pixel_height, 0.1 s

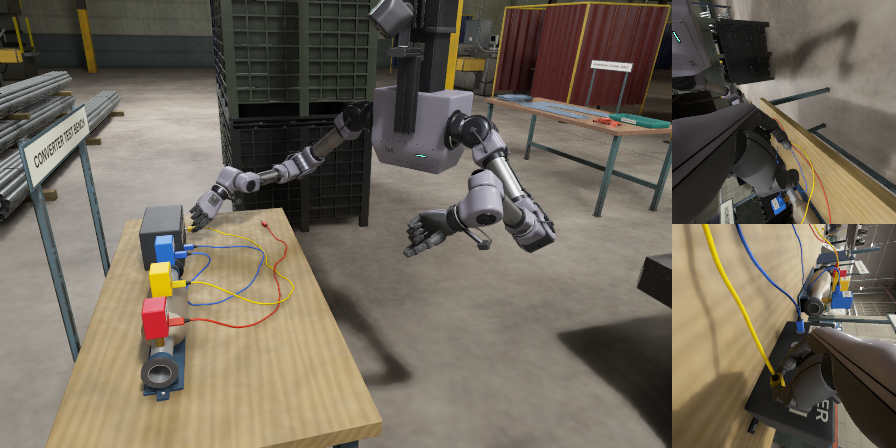R -490 651 1476, -74 67 -7, 13 4 -99, 2, tips 15 35 124, 22 59 125, 5 45 63, -12 43 56, -28 40 51. L 194 512 1035, -79 58 -17, 6 -20 -98, 17, tips 15 -24 124, 22 -69 126, 5 -43 74, -11 -40 66, -27 -38 60. Base. Camera 708, 1 39 92, 100 -2 0

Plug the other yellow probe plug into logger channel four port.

R190225060500500500498t505532485i497468482m500499501r500499501l500499500 L407250197500500500501t499500501i500499500m500500499r500500500l500500499 B500500500
